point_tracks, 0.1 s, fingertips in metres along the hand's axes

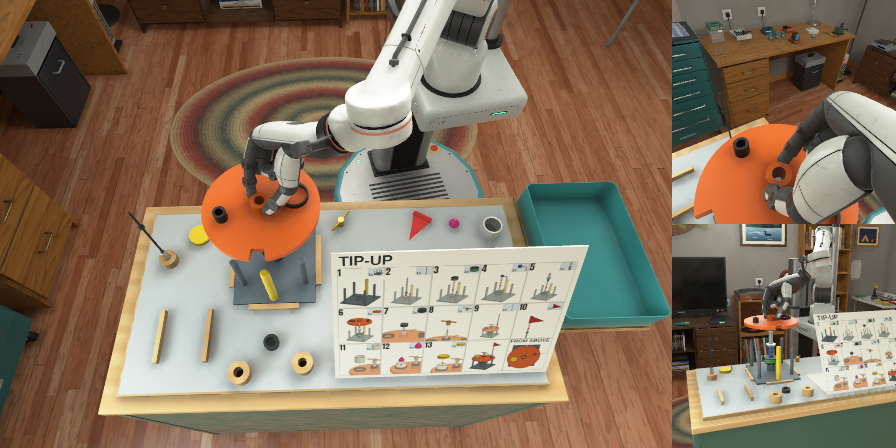R -136 -47 756, -36 72 59, -66 -64 39, 15, tips 21 42 176, 22 92 177, 9 64 89, -14 60 80, -31 59 72. Camera 892, -1 -49 -87
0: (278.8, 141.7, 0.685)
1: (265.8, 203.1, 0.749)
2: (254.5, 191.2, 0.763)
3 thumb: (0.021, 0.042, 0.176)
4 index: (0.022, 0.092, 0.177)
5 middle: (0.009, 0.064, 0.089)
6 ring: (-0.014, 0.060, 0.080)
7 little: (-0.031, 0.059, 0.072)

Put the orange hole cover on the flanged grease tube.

0: (278.6, 141.5, 0.685)
1: (263.3, 200.5, 0.751)
2: (256.8, 193.6, 0.759)
3 thumb: (0.024, 0.063, 0.170)
4 index: (0.025, 0.071, 0.171)
6 ring: (-0.014, 0.061, 0.079)
7 little: (-0.030, 0.059, 0.072)
